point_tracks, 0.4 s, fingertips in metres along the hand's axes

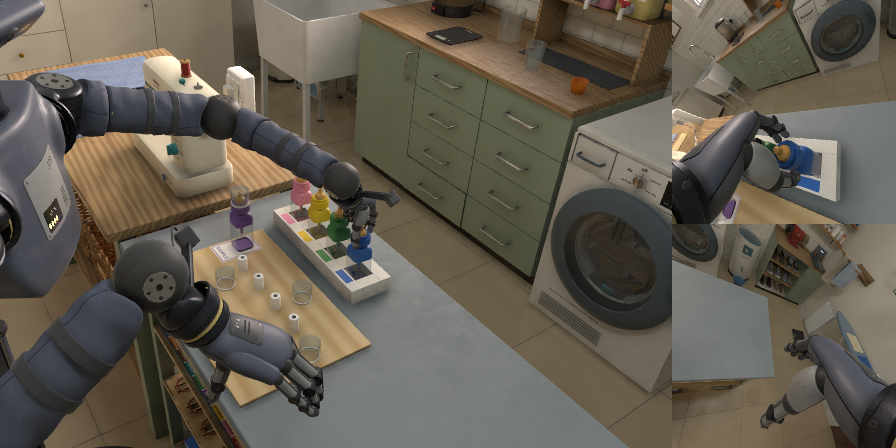R -88 203 768, -4 82 57, 100 0 7, 96, tips 15 -12 123, 21 106 124, 4 106 125, -13 107 122, -28 104 102. L 58 24 1439, -3 82 57, -37 52 -77, 53, tips 15 -13 125, 24 -81 125, 6 -81 125, -10 -41 66, -22 -40 59. Base. Camera 987, 4 -82 -57
0: (258.6, 318.2, 0.699)
1: (212.8, 392.7, 0.764)
2: (309.8, 390.4, 0.772)
3 thumb: (0.015, -0.012, 0.123)
4 index: (0.021, 0.106, 0.124)
5 middle: (0.004, 0.106, 0.125)
6 ring: (-0.013, 0.107, 0.122)
7 little: (-0.028, 0.104, 0.102)
10: (363.5, 188.5, 1.371)
11: (354.9, 242.6, 1.411)
12: (365.9, 225.4, 1.467)
13 thumb: (0.015, -0.013, 0.125)
14 index: (0.024, -0.081, 0.125)
15 middle: (0.006, -0.081, 0.125)
16 ring: (-0.010, -0.041, 0.066)
17 little: (-0.022, -0.040, 0.059)
base: (0.000, 0.000, 0.000)

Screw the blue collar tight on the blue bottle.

0: (258.7, 318.4, 0.699)
1: (212.9, 392.8, 0.764)
2: (309.9, 390.4, 0.772)
10: (363.2, 189.3, 1.370)
11: (363.8, 242.7, 1.414)
12: (355.9, 226.8, 1.463)
13 thumb: (0.015, -0.018, 0.125)
14 index: (0.024, -0.075, 0.125)
15 middle: (0.006, -0.075, 0.125)
16 ring: (-0.010, -0.041, 0.065)
17 little: (-0.021, -0.040, 0.059)
